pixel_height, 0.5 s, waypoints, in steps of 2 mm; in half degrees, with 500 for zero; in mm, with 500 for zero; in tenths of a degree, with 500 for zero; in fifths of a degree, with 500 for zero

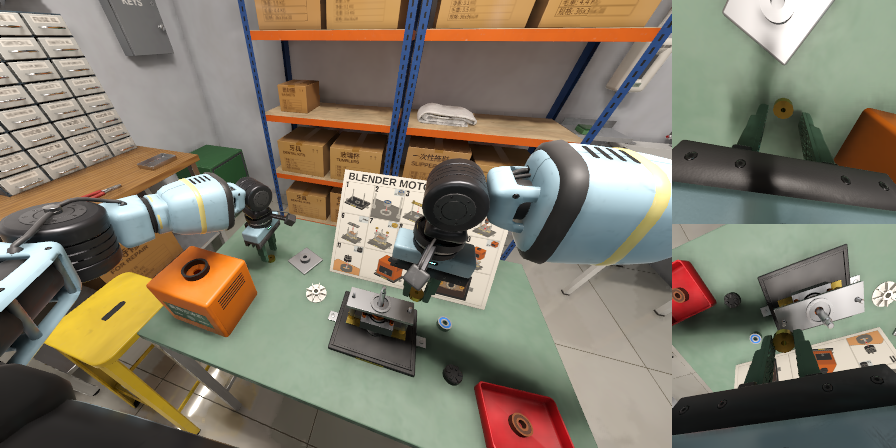R 148 358 235, 1 100 0, -92 1 38, 24. L -205 506 470, 0 100 -1, -30 -1 -95, 39. Base. Head 12 40. Camera 1345, 0 64 77, 100 0 0

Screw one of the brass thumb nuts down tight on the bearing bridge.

R413300477500500501476 L269255411500505500500 B500500500
